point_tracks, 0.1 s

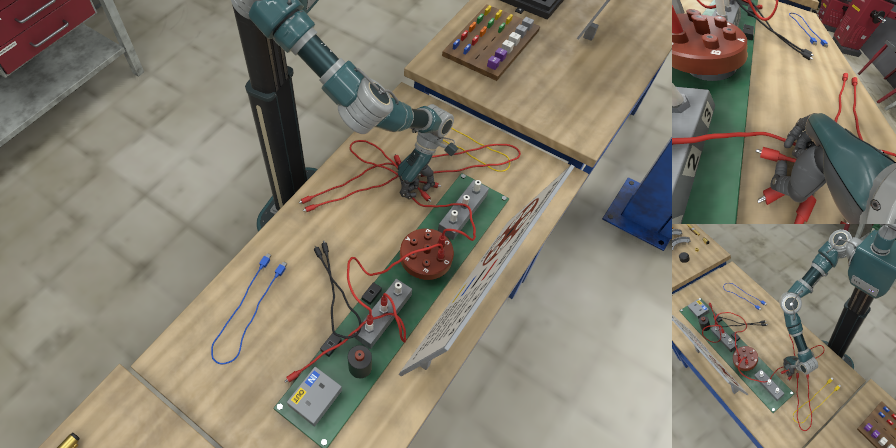R 240 -86 1669, 30 68 67, -88 47 -9, 11, tips 18 28 106, 18 65 108, 6 44 74, -10 40 66, -22 39 59. Base. Camera 2181, -5 -53 -85
0: (410.1, 161.7, 1.588)
1: (423.7, 190.4, 1.670)
2: (414.2, 195.6, 1.667)
3: (0.018, 0.028, 0.106)
4: (0.018, 0.065, 0.108)
5: (0.006, 0.044, 0.074)
6: (-0.010, 0.040, 0.066)
7: (-0.022, 0.039, 0.059)
base: (0.000, 0.000, 0.000)

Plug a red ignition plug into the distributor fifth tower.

0: (410.6, 162.0, 1.591)
1: (422.1, 191.8, 1.673)
2: (414.1, 195.9, 1.670)
3: (0.017, 0.033, 0.106)
4: (0.018, 0.061, 0.108)
7: (-0.021, 0.039, 0.060)
